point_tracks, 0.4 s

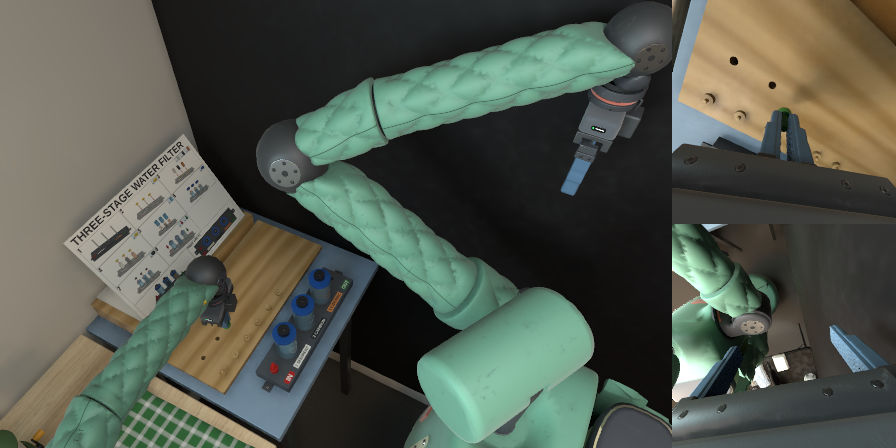R 386 -97 771, 2 64 77, 51 -66 54, 110. L -283 246 1241, 2 64 77, 13 -76 63, 8. Base. Camera 2059, -2 -64 -77
0: (610.2, 98.1, 0.679)
1: (568.5, 187.4, 0.735)
2: (588.5, 138.2, 0.806)
10: (213.7, 294.8, 1.149)
11: (225.2, 314.7, 1.250)
12: (222.2, 324.6, 1.232)
base: (0.000, 0.000, 0.000)

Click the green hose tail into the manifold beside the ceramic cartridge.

0: (611.0, 97.8, 0.678)
1: (569.0, 187.2, 0.735)
2: (589.0, 138.0, 0.805)
10: (246.1, 265.1, 1.189)
11: (253.7, 287.9, 1.288)
12: (253.0, 294.6, 1.275)
